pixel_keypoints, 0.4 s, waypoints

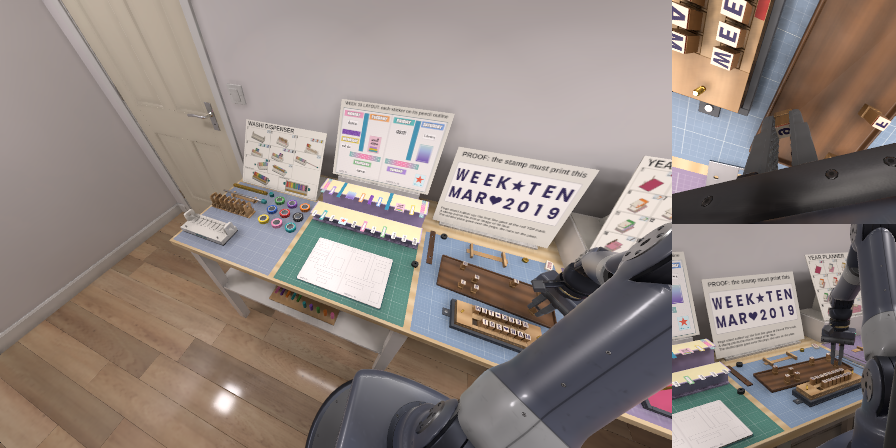R 585 248 653, 0 69 72, -28 -70 66, 14. Base. Camera 686, 0 -69 -72

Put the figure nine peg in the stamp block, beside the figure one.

R725589444696625458690615445 B500500500
